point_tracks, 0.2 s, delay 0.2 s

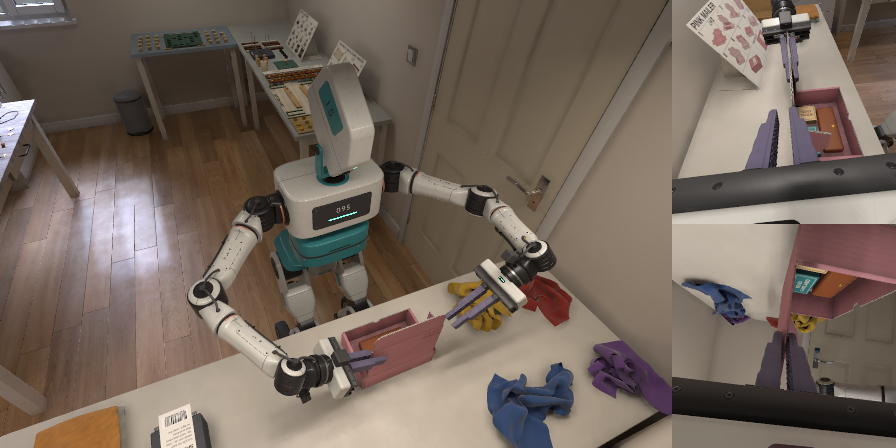R 111 343 930, 81 5 58, -42 -63 65, 8. L 296 241 909, -76 63 12, -43 -64 64, 16. Base. Camera 1054, 2 -72 -69
0: (340.8, 364.1, 0.860)
1: (381.0, 360.8, 0.921)
2: (375.6, 351.5, 0.939)
10: (491.7, 289.6, 0.895)
11: (448.2, 313.0, 0.921)
12: (457.2, 324.5, 0.898)
base: (0.000, 0.000, 0.000)

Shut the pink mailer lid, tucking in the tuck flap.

0: (341.1, 364.0, 0.861)
1: (380.4, 359.2, 0.924)
2: (376.5, 352.5, 0.937)
10: (471.5, 294.4, 0.855)
11: (425.4, 316.1, 0.893)
12: (438.5, 334.4, 0.858)
